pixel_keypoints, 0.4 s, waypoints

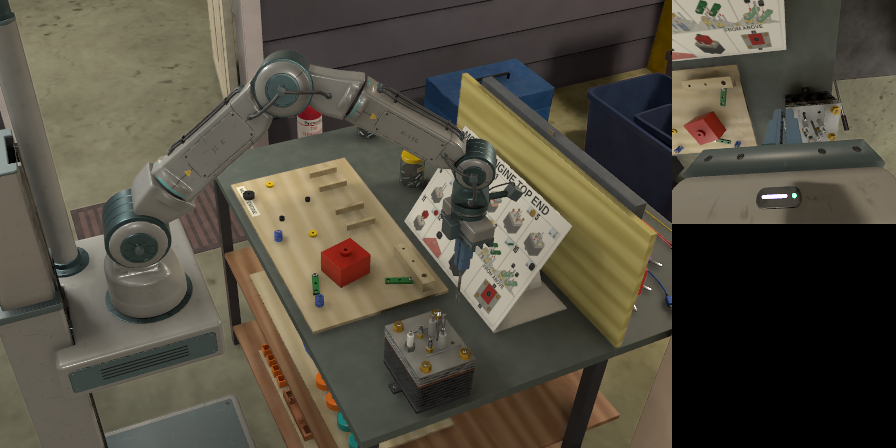R 239 71 1505, 0 78 63, 39 57 -72, 4. Base. Camera 1926, 0 -78 -62

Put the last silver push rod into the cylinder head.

R627536447618607448622616450 B500500500
